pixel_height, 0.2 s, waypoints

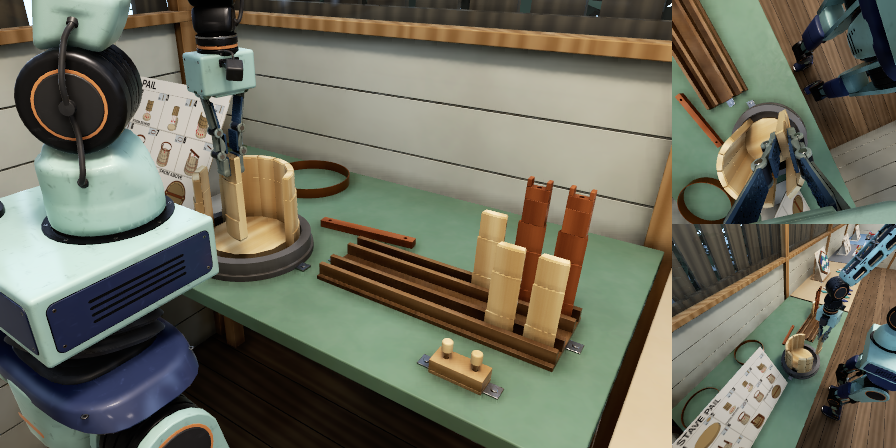R -184 320 872, 1 100 -1, -74 0 -67, 14. Base. Camera 545, 0 45 89, 100 1 0

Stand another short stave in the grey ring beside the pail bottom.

R205160219501502501487 B500500500
